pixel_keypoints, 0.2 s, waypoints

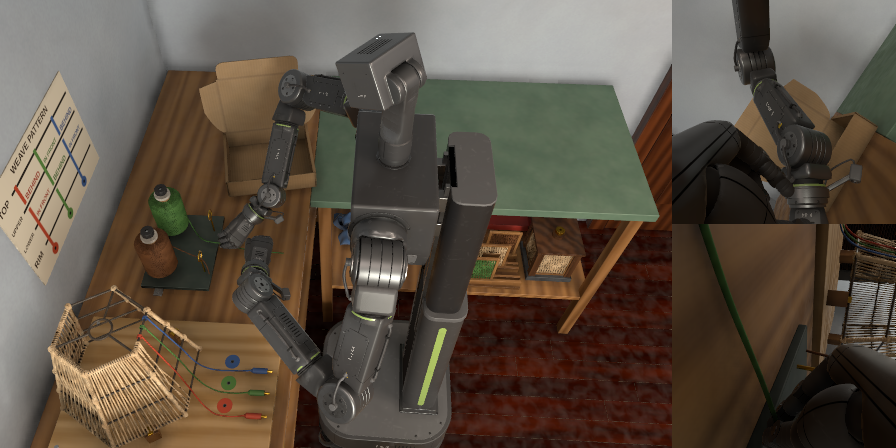R -317 54 1644, -74 28 61, -22 77 -61, 0, tips 13 36 105, 14 45 106, 5 37 57, -8 34 51, -18 33 47. L -182 64 1459, -17 2 99, -18 98 -5, 10, tips 13 -23 104, 13 -55 105, 5 -37 62, -9 -34 56, -18 -33 50. Base. Camera 1358, 0 -61 -79

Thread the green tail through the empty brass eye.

R414482473388509472387516471t501509497i502491497m500500500r500500500l500501500 L429538500427542500428530500t500500500i500500500m499500500r500500500l500500500 B500500500
